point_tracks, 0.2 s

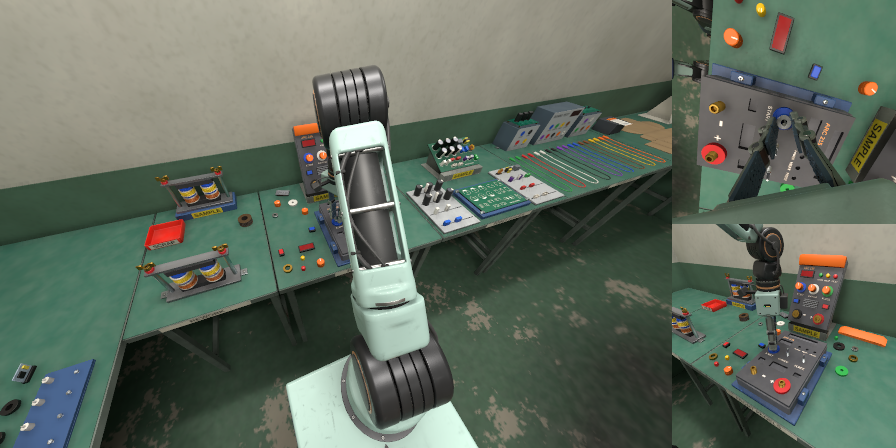R 4 -32 849, -1 70 71, -77 -46 44, 23. Base. Camera 682, 0 -69 -72
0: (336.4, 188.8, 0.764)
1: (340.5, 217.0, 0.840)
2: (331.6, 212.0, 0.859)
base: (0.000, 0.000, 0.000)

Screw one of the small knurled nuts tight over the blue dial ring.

0: (336.6, 189.1, 0.766)
1: (338.3, 217.5, 0.840)
2: (334.7, 212.0, 0.862)
